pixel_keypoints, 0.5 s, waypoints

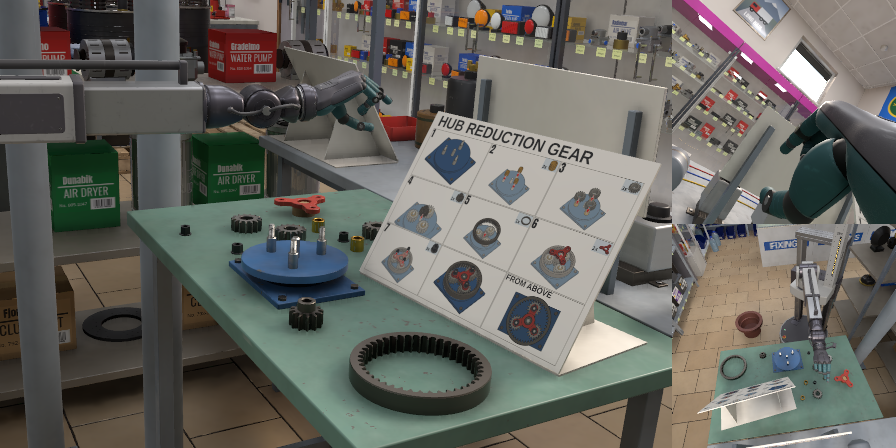R 75 -205 1482, 74 46 48, 57 -82 -9, 23, tips 15 18 122, 16 76 123, 6 36 87, -9 32 78, -18 32 70. Base. Camera 480, 5 -95 -30

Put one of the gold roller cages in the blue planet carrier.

R487334574512423545526407555t500500500i500500500m500499499r499500500l500500500 B500500500
